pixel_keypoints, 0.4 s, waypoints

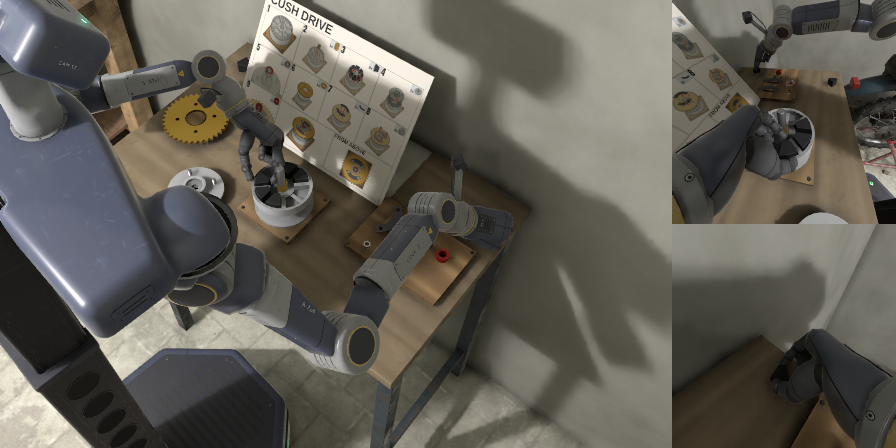R 313 -3 1445, 14 5 99, 97 21 -15, 13, tips 15 27 124, 15 65 125, 7 44 63, -10 42 56, -22 42 51. L -149 -97 1438, -6 92 40, -99 -12 12, 20, tips 15 -23 125, 15 -71 125, 7 -45 62, -10 -43 56, -22 -42 51. Base. Camera 1226, 0 -56 -83

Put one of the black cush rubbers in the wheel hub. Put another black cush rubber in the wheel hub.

R656491500647495499657498501t501512498i502489497m500500500r500499501l500500500 L428342499415426499437430499t500499500i500494500m500500500r500500500l500500500 B500500500
